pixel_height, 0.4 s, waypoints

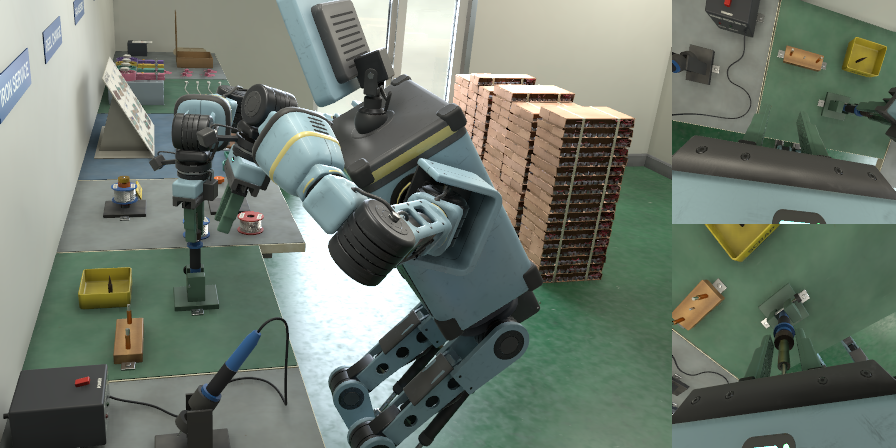R -253 573 1343, 0 100 0, 17 0 99, 32. L -166 464 1147, -35 93 -8, -24 0 97, 38. Base. Camera 728, 2 37 93, 100 -6 0

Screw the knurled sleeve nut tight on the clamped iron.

R194232154501397500500 L223219264 B500500500
